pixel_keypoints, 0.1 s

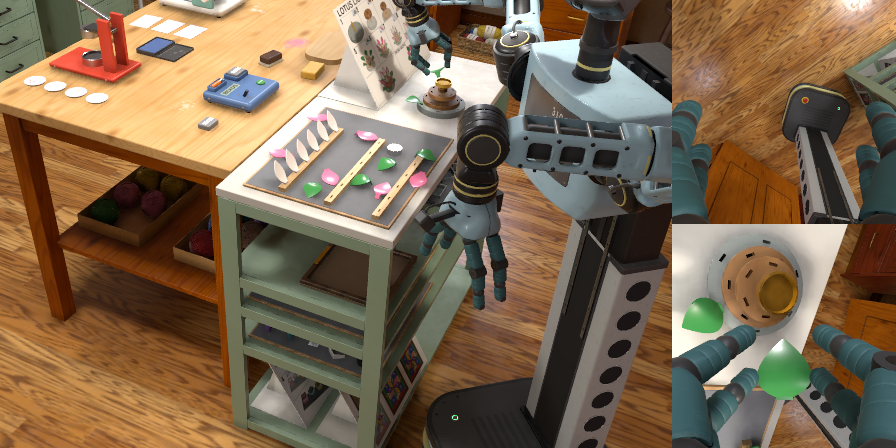R 270 -431 2146, 41 71 58, 91 -27 -30, 39, tips 19 -27 131, 19 28 131, -19 28 131, -19 -28 131. L 182 66 1157, -3 81 59, -48 -53 70, 112, tips 19 66 131, 19 -66 131, -19 -66 131, -19 66 131. Base. Camera 1918, 3 -81 -59

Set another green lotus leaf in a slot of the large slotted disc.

R591204506599259511620253501t500500500i500499499m500495499r500505499 L634465500 B500500500
